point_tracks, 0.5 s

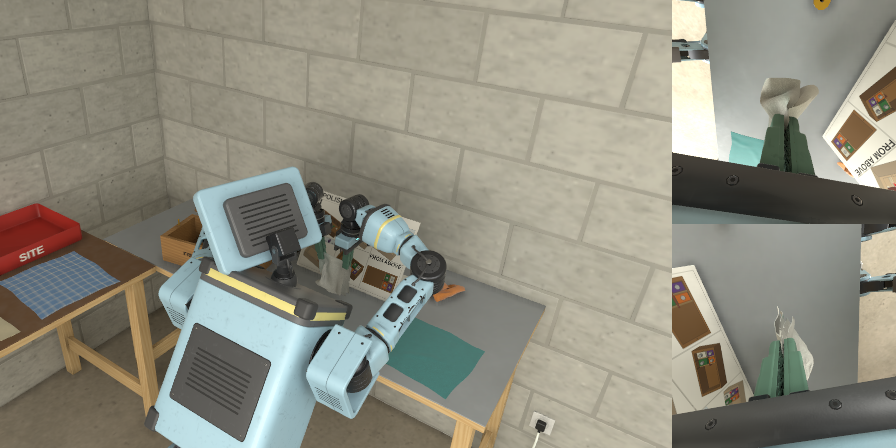R 34 129 1712, -10 85 51, -53 39 -75, 3. L -46 101 1757, 17 92 35, 53 -38 76, 3. Base. Camera 1137, 6 -88 -48
0: (350.0, 231.6, 1.651)
1: (347.6, 261.7, 1.721)
2: (343.9, 264.9, 1.703)
10: (314.4, 219.9, 1.715)
11: (323.0, 252.2, 1.766)
12: (319.1, 255.2, 1.748)
base: (0.000, 0.000, 0.000)

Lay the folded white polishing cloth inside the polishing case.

0: (343.8, 214.4, 1.641)
1: (342.0, 245.4, 1.711)
2: (337.7, 248.7, 1.692)
10: (308.5, 203.5, 1.706)
11: (317.1, 236.4, 1.757)
12: (312.9, 239.5, 1.738)
